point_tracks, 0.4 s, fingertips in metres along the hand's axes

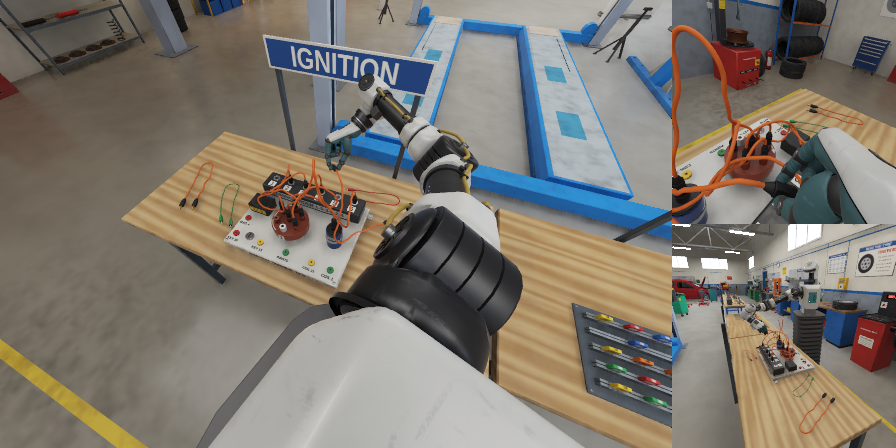R -2 -185 724, -12 88 45, -99 -10 -7, 1, tips 9 36 123, 16 60 125, 7 45 62, -10 43 56, -22 42 51. Base. Head -52 55. Camera 736, 0 -57 -82
0: (339.0, 125.5, 0.669)
1: (337.5, 166.0, 0.724)
2: (331.0, 165.2, 0.723)
3 thumb: (0.009, 0.036, 0.123)
4 index: (0.016, 0.060, 0.125)
5 middle: (0.007, 0.045, 0.062)
6 ring: (-0.010, 0.043, 0.056)
7 little: (-0.022, 0.042, 0.051)
base: (0.000, 0.000, 0.000)
head: (-0.913, 0.961)

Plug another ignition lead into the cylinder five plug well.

0: (333.9, 117.9, 0.615)
1: (335.8, 160.5, 0.686)
2: (329.4, 160.8, 0.682)
3 thumb: (0.022, 0.071, 0.105)
4 index: (0.024, 0.024, 0.105)
6 ring: (-0.010, 0.044, 0.056)
7 little: (-0.021, 0.042, 0.051)
